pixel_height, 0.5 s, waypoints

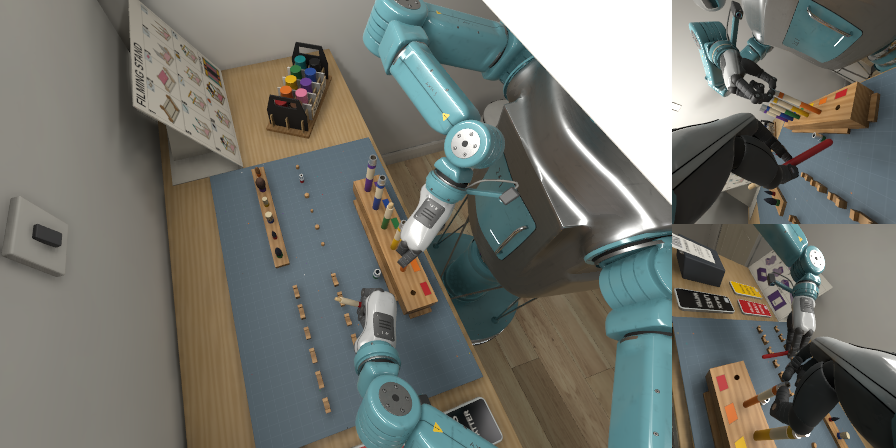R 147 556 224, 0 100 0, -67 0 -74, 2, tips 16 34 104, 19 59 106, 7 44 65. L 54 600 130, -27 89 36, -27 29 -92, 0, tips 15 -36 124, 16 -57 126, 7 -45 64. Base. Camera 717, 0 89 45, 100 0 0

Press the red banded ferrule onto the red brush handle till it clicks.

R408240184500499500506t501496502i499505501m499500508 L383296132515525535500t500493498i501507498m500500500 B500500500
